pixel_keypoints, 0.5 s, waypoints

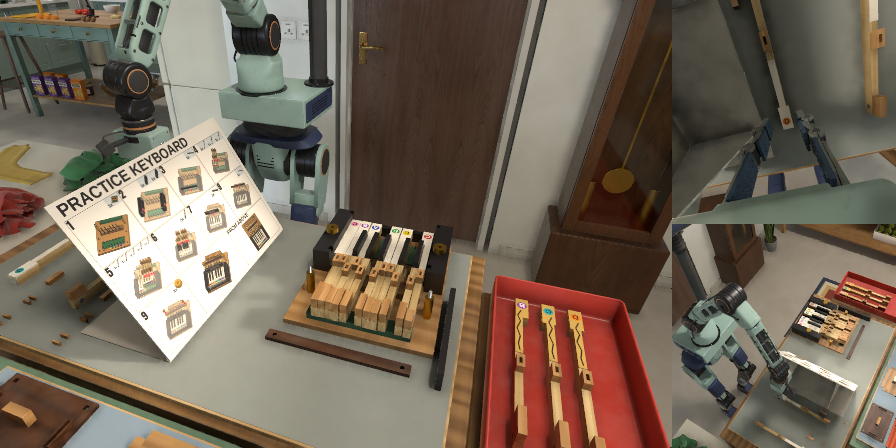R -400 -42 968, 0 85 53, -94 -18 28, 42. Base. Camera 579, 0 -84 -54

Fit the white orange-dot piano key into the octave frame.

R317427530340501528318493528
